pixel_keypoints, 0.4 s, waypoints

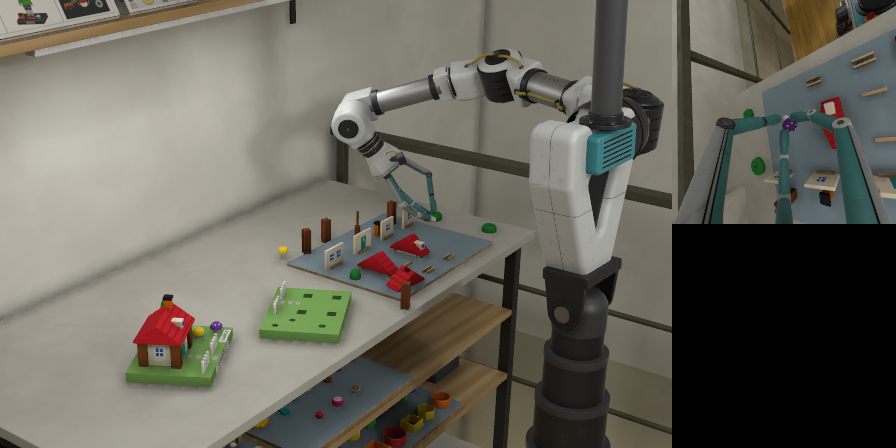R 218 -31 2514, 64 69 34, -76 62 19, 18, tips 0 -11 199, 15 8 200, -15 9 201. Base. Camera 1001, 0 -93 -37

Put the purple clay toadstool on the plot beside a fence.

R534438438552505446543510442t500499500i492499498m508498498 B500500500
